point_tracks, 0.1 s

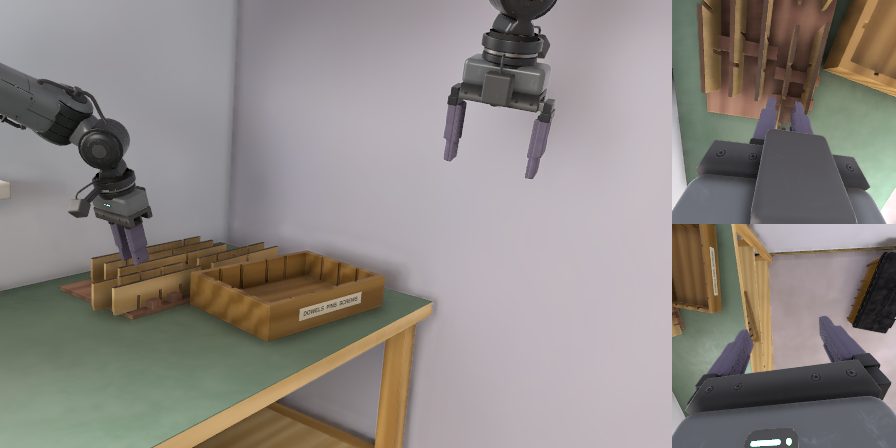R 198 -84 831, -7 90 43, 89 25 -37, 94. L -361 53 1163, 9 89 45, 82 19 -55, 24. Base. Camera 420, 8 -97 -22
0: (507.3, 62.3, 0.779)
1: (447.1, 147.9, 0.852)
2: (535.1, 166.6, 0.810)
10: (116.6, 191.4, 1.109)
11: (140.9, 255.4, 1.151)
12: (125.0, 250.1, 1.175)
base: (0.000, 0.000, 0.000)

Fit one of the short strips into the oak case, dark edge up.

0: (507.3, 62.3, 0.779)
1: (447.2, 147.9, 0.852)
2: (535.2, 166.6, 0.810)
10: (117.1, 193.1, 1.111)
11: (141.3, 256.9, 1.153)
12: (125.4, 251.6, 1.176)
